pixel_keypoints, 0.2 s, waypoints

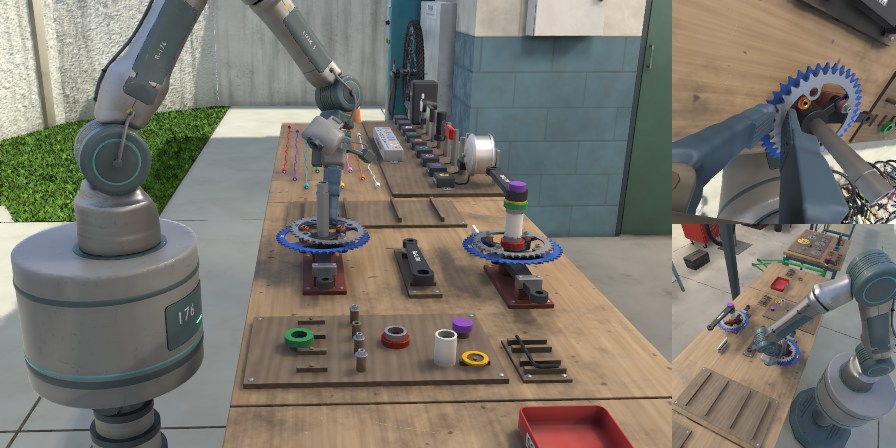R -13 -17 1438, -8 100 -4, -1 -4 -100, 13. Base. Camera 513, 0 -95 -32

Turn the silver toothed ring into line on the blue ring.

R493399498490487496490485500 B500500500
